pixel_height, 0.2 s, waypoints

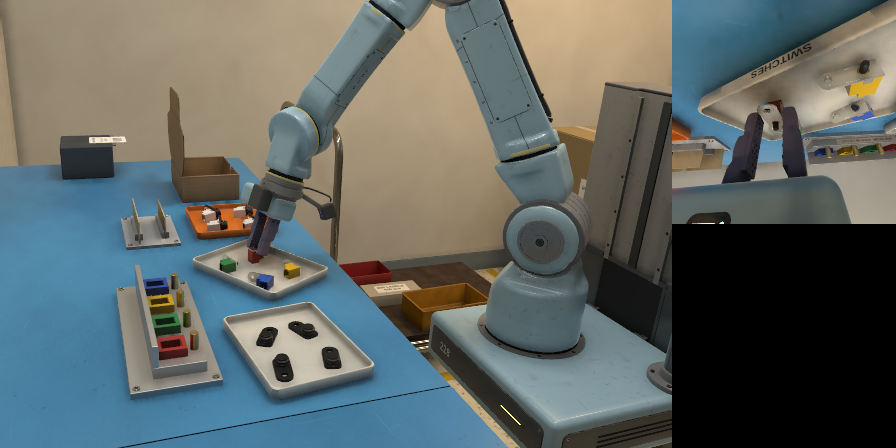R -99 388 960, -28 94 -20, 59 0 -81, 22. Camera 419, 2 34 94, 100 -5 0

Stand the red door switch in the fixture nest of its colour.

R260246031500499500489
